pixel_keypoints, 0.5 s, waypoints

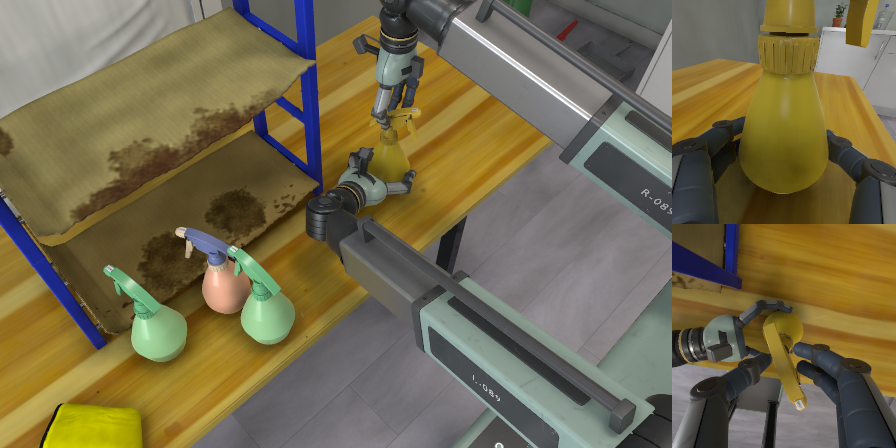R 100 -196 1033, 1 61 79, 55 -67 50, 26, tips 0 -23 145, 12 18 146, -12 21 147. L 104 -114 1142, 50 -43 75, 85 40 -34, 74, tips 0 48 145, 12 -44 146, -12 -43 146. Camera 874, -2 -62 -79

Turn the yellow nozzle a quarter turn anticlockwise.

R562237485548336485563311488t500500500i500504501m500501500 L523447500569424502534401498t500487499i500509499m500509499
